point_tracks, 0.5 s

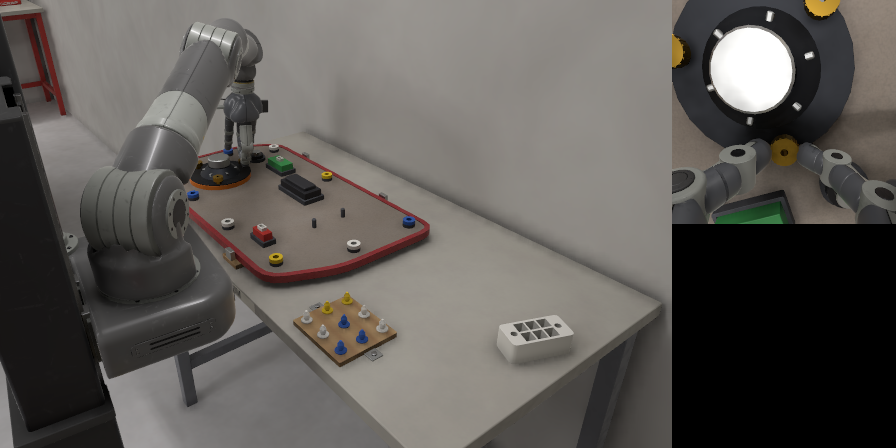R -248 -183 1555, -5 90 44, -28 -44 85, 20, tips 0 -23 176, 30 102 174, 0 20 178, -30 102 174. Base. Camera 1516, -2 -87 -48
0: (242.2, 111.6, 1.502)
1: (244.1, 157.7, 1.538)
2: (241.9, 152.8, 1.572)
3: (0.000, -0.023, 0.176)
4: (0.030, 0.102, 0.174)
5: (0.000, 0.020, 0.178)
6: (-0.030, 0.102, 0.174)
base: (0.000, 0.000, 0.000)

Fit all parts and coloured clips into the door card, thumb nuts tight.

0: (242.8, 101.1, 1.477)
1: (245.1, 151.1, 1.493)
2: (241.7, 140.7, 1.566)
3: (0.000, -0.048, 0.176)
4: (0.030, 0.120, 0.162)
5: (0.000, 0.046, 0.178)
6: (-0.030, 0.117, 0.163)
base: (0.000, 0.000, 0.001)
